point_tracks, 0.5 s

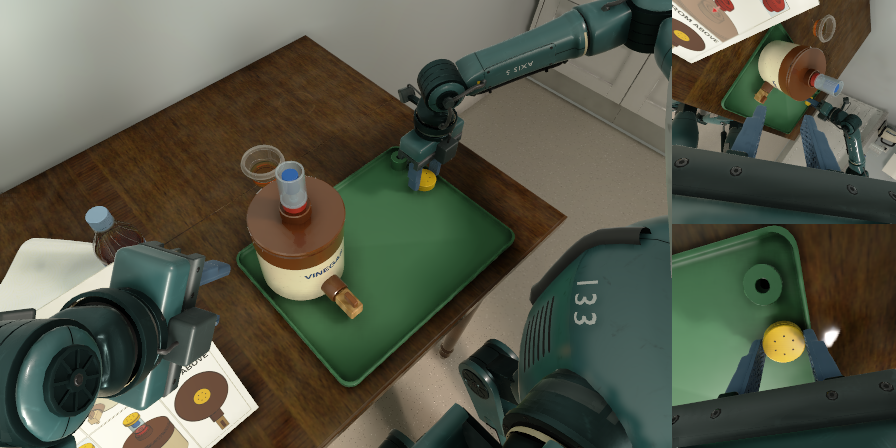R 166 -91 885, 3 57 82, 76 -55 35, 44. L -120 67 448, 21 -7 97, 24 -96 -12, 40. Base. Camera 707, -2 -57 -82
0: (432.1, 127.8, 0.787)
1: (411.3, 183.7, 0.874)
2: (435.1, 165.9, 0.897)
10: (127.7, 330.5, 0.331)
11: (215.5, 263.5, 0.445)
12: (202.3, 323.7, 0.452)
base: (0.000, 0.000, 0.000)

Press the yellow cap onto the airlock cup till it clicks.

0: (426.3, 97.7, 0.713)
1: (405.9, 160.6, 0.802)
2: (427.9, 145.0, 0.821)
10: (127.7, 330.3, 0.331)
11: (215.4, 263.3, 0.445)
12: (202.3, 323.5, 0.452)
